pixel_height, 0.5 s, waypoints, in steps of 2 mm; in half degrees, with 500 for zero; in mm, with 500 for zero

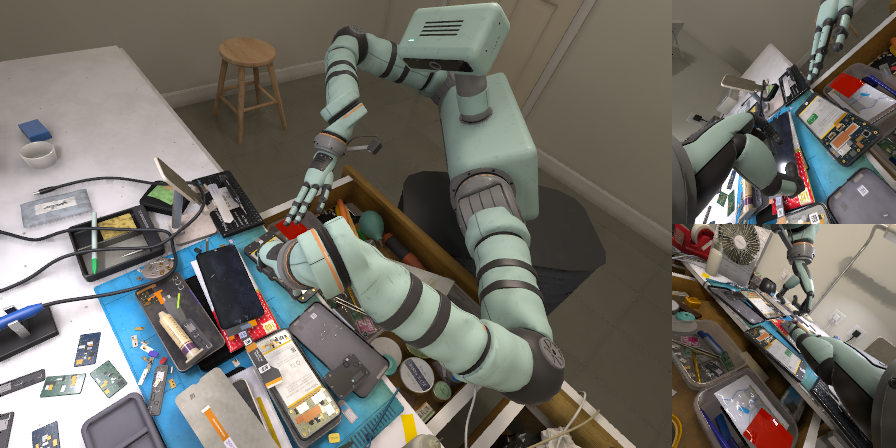R 38 533 509, 6 96 -29, -55 -21 -81, 24, tips 46 87 62, 22 121 81, 4 126 89. L -20 501 318, 0 100 0, 75 0 -66, 18, tips 14 -18 90, 14 -61 92, 5 -37 63. Camera 1342, 10 74 67, 99 -14 0

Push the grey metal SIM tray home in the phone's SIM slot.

done
